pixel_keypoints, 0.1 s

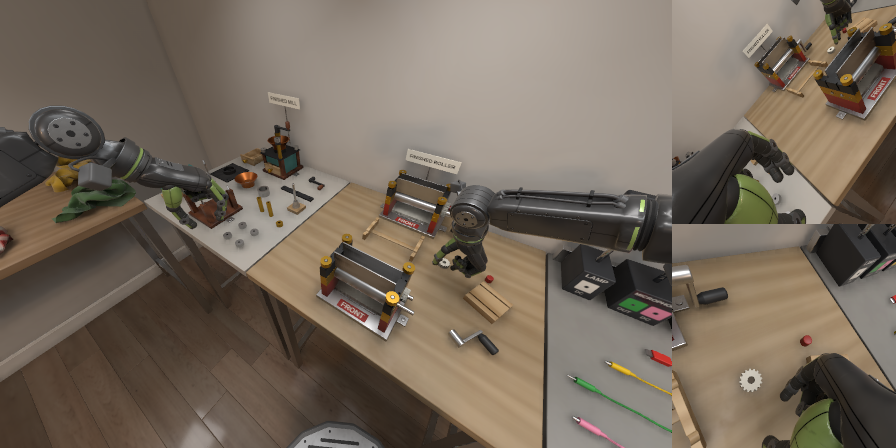R 290 106 611, -35 60 72, 93 31 20, 25, tips 15 19 124, 15 74 125, 6 43 74, -10 40 66, -21 39 60. L -273 -13 485, 0 74 67, -82 39 -42, 36, tips 15 -21 125, 24 -72 125, 6 -73 126, -10 -41 66, -21 -39 60. Base. Camera 549, 0 -74 -67

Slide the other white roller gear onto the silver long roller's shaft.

R637508532600548530618554523t500500500i500500499m500500500l500500500 L343412500353498497385481503t500500500m499500500r500500500l500500500 B500500500
